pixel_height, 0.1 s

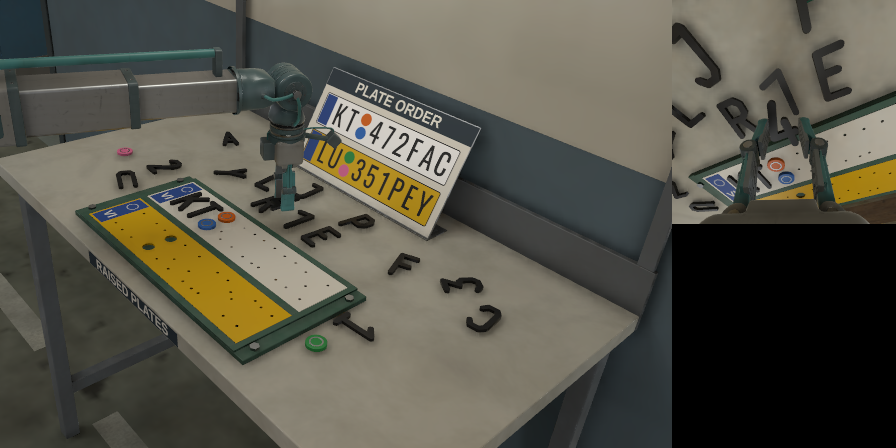R -52 659 1198, 0 100 1, 32 0 -95, 37. Camera 710, 4 51 86, 100 -7 0

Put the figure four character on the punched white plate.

R249208048500496500463
